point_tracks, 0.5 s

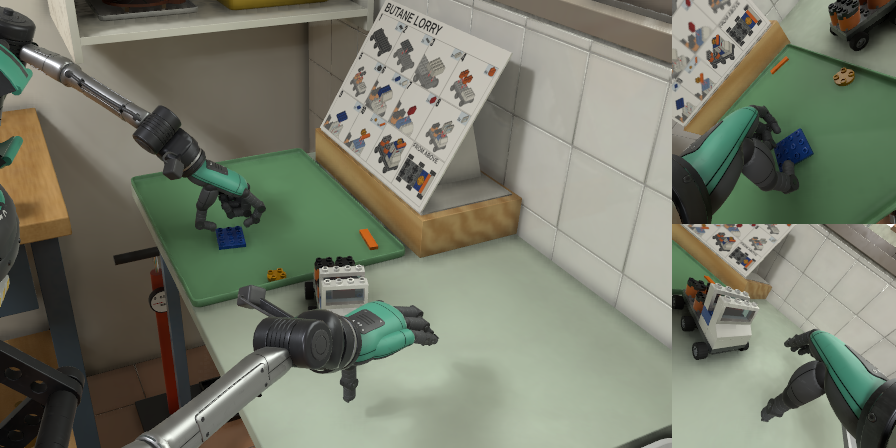R 56 173 932, 20 64 74, 68 -63 36, 96, tips 15 -12 123, 21 106 124, 4 106 125, -13 107 122, -28 104 102. L -188 11 1297, -1 87 50, -97 11 -20, 29, tips 16 -16 107, 16 -78 108, 6 -43 75, -10 -40 66, -21 -39 60. Base. Camera 674, 1 -87 -49
0: (362.6, 306.1, 0.844)
1: (348.5, 391.4, 0.911)
2: (408.5, 327.6, 0.953)
3: (0.015, -0.012, 0.123)
4: (0.021, 0.106, 0.124)
5: (0.004, 0.106, 0.125)
6: (-0.013, 0.107, 0.122)
7: (-0.028, 0.104, 0.102)
10: (224.5, 168.1, 1.237)
11: (215.3, 230.6, 1.292)
12: (243.1, 227.6, 1.302)
13: (0.016, -0.016, 0.107)
14: (0.016, -0.078, 0.108)
15: (0.006, -0.043, 0.075)
16: (-0.010, -0.040, 0.066)
17: (-0.021, -0.039, 0.060)
base: (0.000, 0.000, 0.000)

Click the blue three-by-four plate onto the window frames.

0: (362.9, 306.3, 0.844)
1: (348.8, 391.6, 0.911)
2: (408.8, 327.9, 0.953)
10: (224.8, 174.6, 1.243)
11: (216.6, 236.5, 1.298)
12: (242.0, 233.6, 1.307)
13: (0.016, -0.020, 0.107)
14: (0.016, -0.074, 0.108)
16: (-0.010, -0.040, 0.067)
